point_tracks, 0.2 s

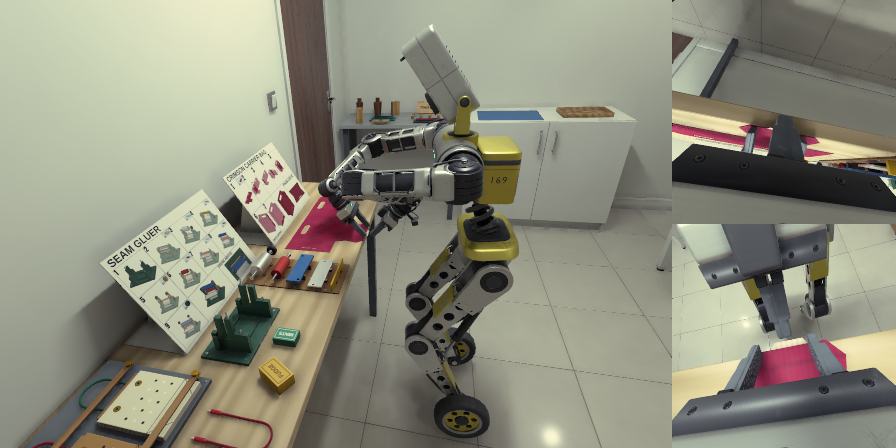R 109 18 1397, 65 72 22, -24 48 -84, 64. L 142 34 1393, -57 63 53, -24 48 -84, 0. Base. Camera 707, -7 -88 -48
0: (343.2, 204.3, 1.370)
1: (365.8, 222.5, 1.432)
2: (361.8, 233.4, 1.362)
10: (393.8, 211.4, 1.330)
11: (372.4, 233.5, 1.384)
12: (373.2, 230.8, 1.401)
base: (0.000, 0.000, 0.000)

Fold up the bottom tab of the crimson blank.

0: (344.5, 206.3, 1.374)
1: (367.1, 224.2, 1.436)
2: (363.2, 235.2, 1.365)
10: (391.2, 212.7, 1.336)
11: (370.0, 234.6, 1.390)
12: (370.9, 231.9, 1.407)
